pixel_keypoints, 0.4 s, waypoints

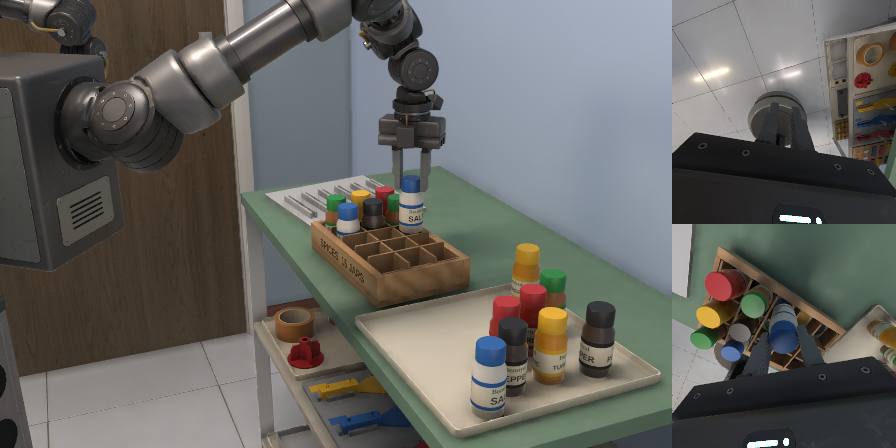R 137 -74 1380, 2 93 36, 93 11 -34, 36. L -516 -156 1646, 2 93 37, 99 4 -15, 16. Base. Camera 1375, -2 -93 -36

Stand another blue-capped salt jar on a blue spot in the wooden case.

R574376511560468510587473512 L255309500 B500500500
